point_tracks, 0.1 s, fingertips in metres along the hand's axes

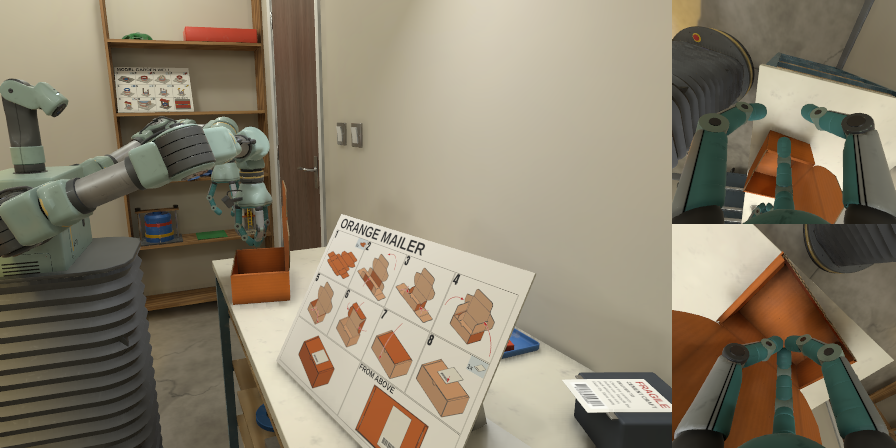R -205 41 1210, 2 97 23, -48 -19 86, 3, tips 0 -10 147, 9 5 147, -8 5 147. L -332 -43 1477, 2 98 22, 44 -21 87, 46, tips 0 31 146, 27 -15 146, -27 -16 147. Base. Camera 451, -2 -97 -23
0: (251.8, 192.8, 1.183)
1: (256.3, 240.2, 1.200)
2: (253.2, 238.2, 1.220)
3 thumb: (0.000, -0.010, 0.147)
4 index: (0.009, 0.005, 0.147)
5 middle: (-0.008, 0.005, 0.147)
10: (225.5, 170.7, 1.451)
11: (235.1, 207.3, 1.506)
12: (221.5, 211.2, 1.448)
13 thumb: (0.000, 0.031, 0.146)
14 index: (0.027, -0.015, 0.146)
15 middle: (-0.027, -0.016, 0.147)
base: (0.000, 0.000, 0.000)

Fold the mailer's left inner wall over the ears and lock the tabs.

0: (249.1, 193.3, 1.182)
1: (254.3, 240.8, 1.199)
2: (251.2, 238.8, 1.219)
10: (225.7, 170.7, 1.450)
11: (235.3, 207.3, 1.506)
12: (221.6, 211.2, 1.448)
